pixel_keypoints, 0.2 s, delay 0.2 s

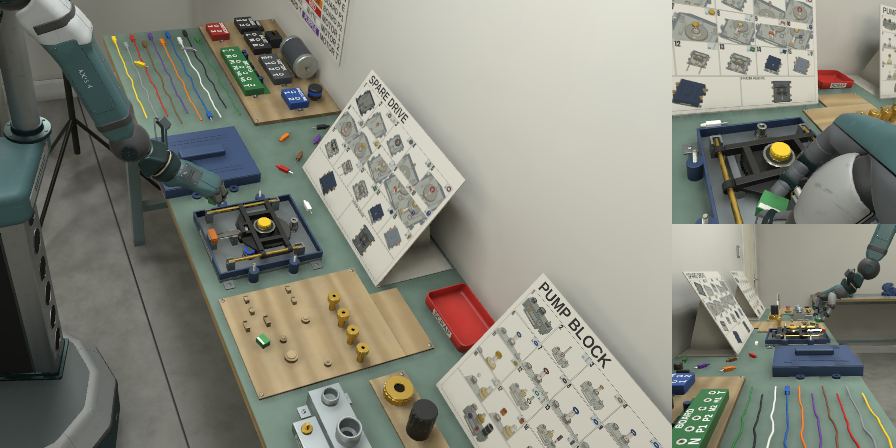R -260 -57 1538, 9 36 93, 93 31 -22, 5, tips 15 32 124, 16 59 125, 7 45 63. Base. Camera 1109, 12 -73 -67

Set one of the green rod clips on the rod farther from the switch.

R363422501374456500382460501t501510497i501491497m500500500 B586507599
